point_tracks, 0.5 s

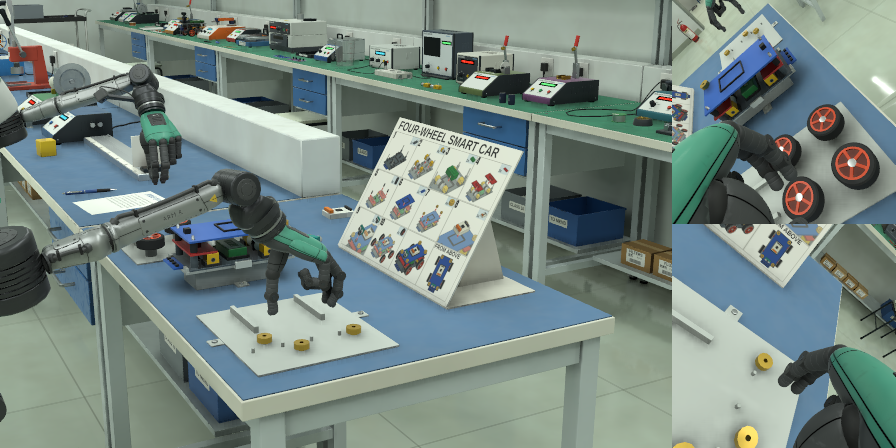R -53 119 1451, 1 96 27, 90 -12 41, 77, tips 15 0 125, 23 92 126, 7 94 125, -10 40 66, -21 39 60. L -389 -105 2045, 1 96 27, -45 -24 86, 31, tips 15 -23 124, 24 -70 125, 6 -70 125, -10 -40 66, -22 -39 60. Base. Camera 583, -1 -96 -27
0: (299.0, 225.2, 1.419)
1: (271.0, 305.5, 1.431)
2: (329.4, 295.5, 1.471)
3: (0.015, 0.000, 0.125)
4: (0.023, 0.092, 0.126)
5: (0.007, 0.094, 0.125)
6: (-0.010, 0.040, 0.066)
7: (-0.021, 0.039, 0.060)
10: (151.7, 119.5, 2.014)
11: (151.6, 172.4, 2.068)
12: (158.3, 176.9, 2.023)
13: (0.015, -0.023, 0.124)
14: (0.024, -0.070, 0.125)
15: (0.006, -0.070, 0.125)
16: (-0.010, -0.040, 0.066)
17: (-0.022, -0.039, 0.060)
base: (0.000, 0.000, 0.000)

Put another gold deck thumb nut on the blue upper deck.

0: (298.4, 247.8, 1.426)
1: (277.0, 326.3, 1.443)
2: (322.5, 318.1, 1.474)
3: (0.015, 0.010, 0.125)
4: (0.023, 0.081, 0.125)
5: (0.007, 0.081, 0.125)
7: (-0.021, 0.039, 0.059)
10: (151.8, 119.5, 2.013)
11: (151.6, 172.4, 2.068)
12: (158.3, 177.0, 2.023)
15: (0.007, -0.070, 0.125)
16: (-0.010, -0.041, 0.065)
17: (-0.021, -0.039, 0.060)
